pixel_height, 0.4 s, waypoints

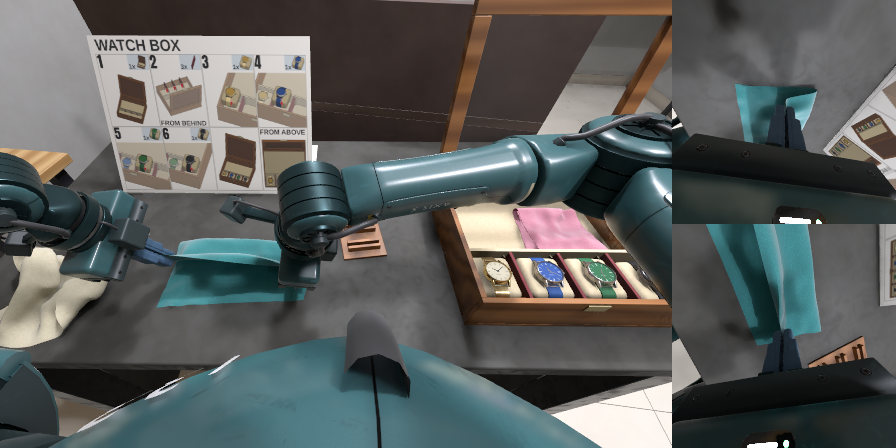R -64 382 251, -20 94 29, 4 -29 96, 2. L -277 378 260, 21 93 28, 2 -29 96, 2. Base. Head 6 49. Camera 433, 0 75 66, 100 0 0

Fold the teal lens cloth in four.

R293273039506500500499 L161267042506499500498 B500500500 E500500
